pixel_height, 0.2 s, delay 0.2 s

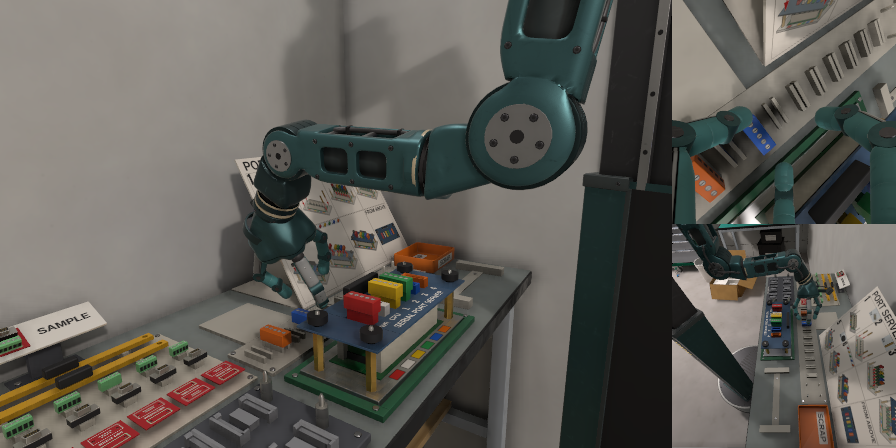R -49 244 647, 29 86 41, 95 -25 -16, 63, tips 0 -40 152, 34 20 152, -34 20 152. Base. Camera 320, -1 22 98, 100 3 0

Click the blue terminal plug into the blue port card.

R310304043499499501496t500503500i498499500m502499500 B500500500
